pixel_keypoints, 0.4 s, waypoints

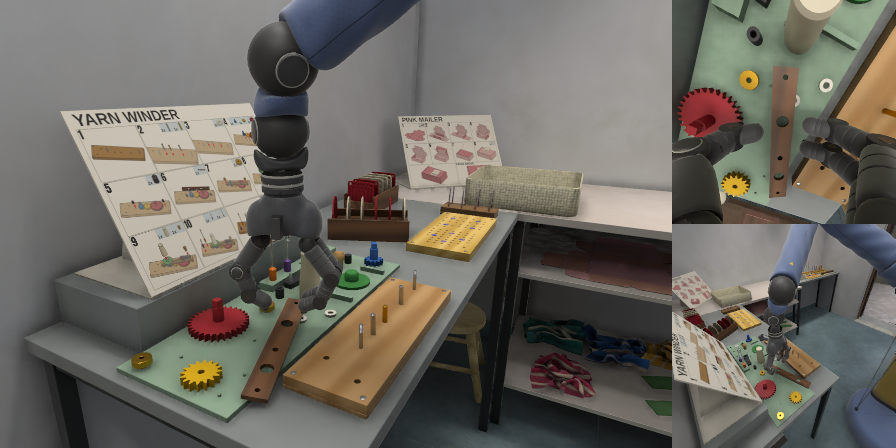R -75 125 687, 1 96 28, 99 3 -13, 44, tips 0 -37 164, 15 30 160, -15 30 160. Base. Camera 373, 0 -96 -29

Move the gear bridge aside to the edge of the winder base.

R448521505432628504469631505t500502495i500498499m500498499 B500500500
